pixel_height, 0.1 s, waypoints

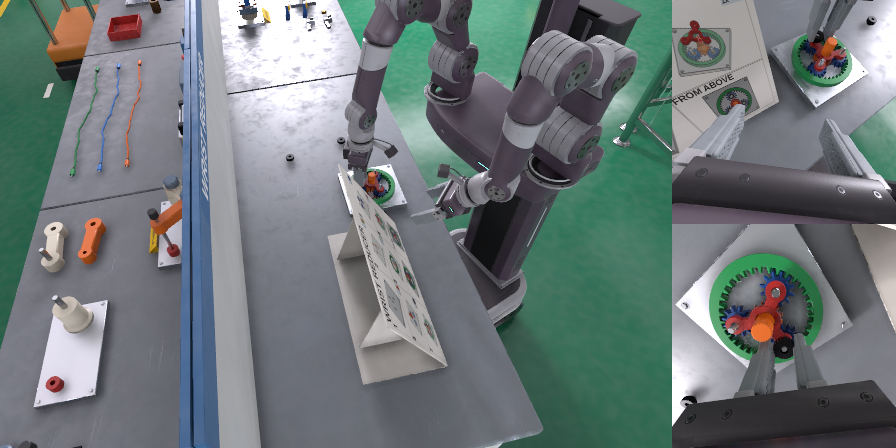R 31 908 907, -1 100 -1, -26 -1 -97, 25. L 192 861 754, -61 71 36, 50 0 86, 90. Base. Camera 974, -3 77 63, 100 4 0

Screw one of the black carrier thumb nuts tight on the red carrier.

R359177066500526500492 L424204113500500500500 B500500500
